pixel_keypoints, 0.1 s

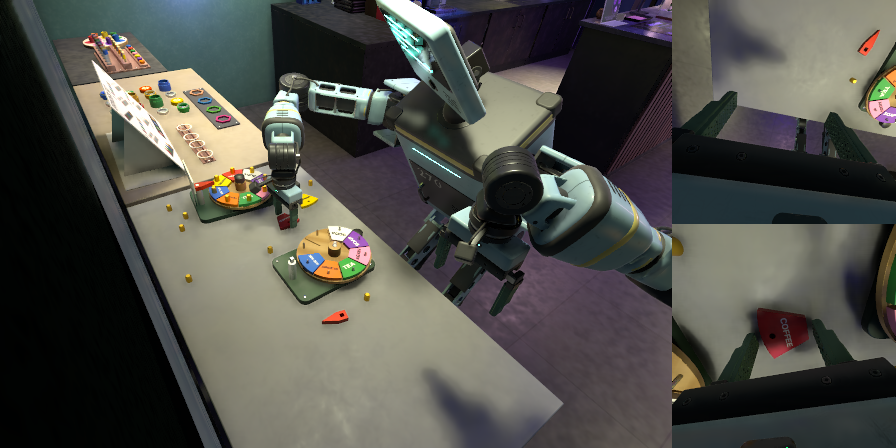R -150 -21 1116, -4 76 65, -65 -52 56, 67. L 221 100 627, -5 76 65, -58 -55 60, 110. Base. Camera 740, 5 -76 -65

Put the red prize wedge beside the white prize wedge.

R447441503456498509443482497 L651508500 B500500500
